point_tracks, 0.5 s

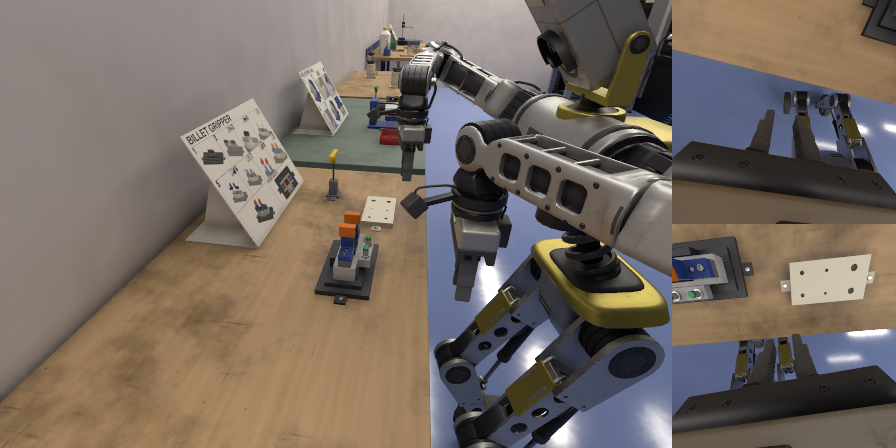R 166 -119 935, -1 88 48, 5 -48 88, 23. L 184 89 578, 0 88 48, 18 -47 86, 26. Base. Camera 507, 0 -88 -48
0: (410.2, 121.6, 0.878)
1: (406.2, 175.9, 0.916)
2: (404.3, 169.2, 0.954)
10: (474.6, 210.7, 0.521)
11: (459.5, 274.7, 0.598)
12: (462.4, 294.0, 0.558)
base: (0.000, 0.000, 0.000)

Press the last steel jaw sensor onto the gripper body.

0: (417.2, 121.3, 0.922)
1: (413.2, 173.0, 0.961)
2: (411.1, 166.7, 0.999)
10: (474.7, 210.4, 0.521)
11: (459.5, 274.5, 0.598)
12: (462.5, 293.7, 0.558)
